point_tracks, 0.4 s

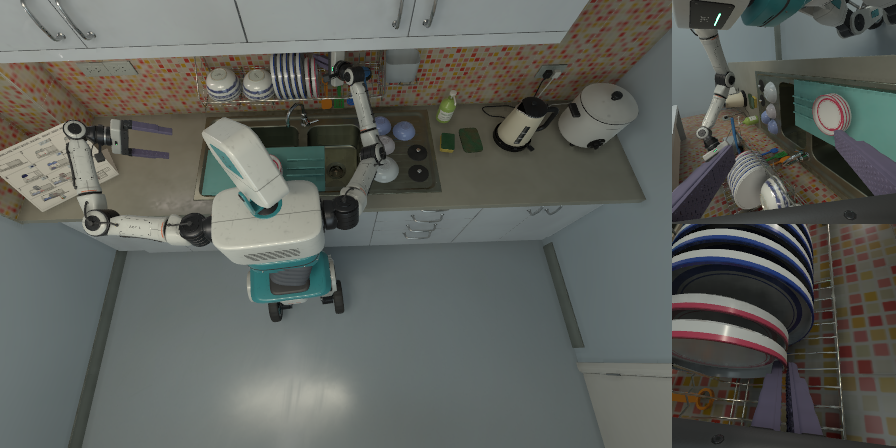R -81 -693 1347, -58 -56 60, 2 -74 -67, 6. L -613 -290 1168, 85 2 52, -48 44 76, 128. Base. Camera 1350, -2 -39 -92
0: (332.1, 64.9, 1.275)
1: (315.7, 60.8, 1.356)
2: (315.5, 54.0, 1.338)
10: (126.6, 137.7, 1.105)
11: (164.5, 155.2, 1.224)
12: (167.7, 129.6, 1.111)
base: (0.000, 0.000, 0.000)

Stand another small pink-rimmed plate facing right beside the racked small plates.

0: (333.6, 65.2, 1.274)
1: (317.1, 62.7, 1.359)
2: (316.9, 52.4, 1.332)
10: (126.6, 137.7, 1.105)
11: (164.5, 155.2, 1.224)
12: (167.7, 129.5, 1.111)
